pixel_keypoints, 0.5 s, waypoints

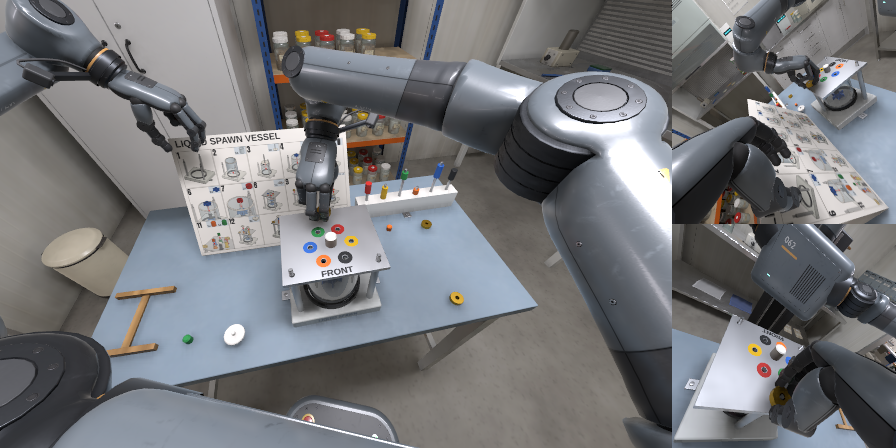R -26 -30 489, -1 71 70, -23 68 -69, 20, tips 16 26 123, 25 63 125, 6 62 124, -13 40 61. L -330 -170 501, 0 67 74, -99 13 -11, 40, tips 16 -18 123, 26 -75 125, 6 -75 125, -13 -40 67. Base. Head 10 48. Camera 540, 0 -67 -74

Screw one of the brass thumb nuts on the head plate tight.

R486401487491476473479479516t504531489i499483494m500487494r500501497 L311285499328381499362378500t500501500i500500500m500500500r500500500 B500500500
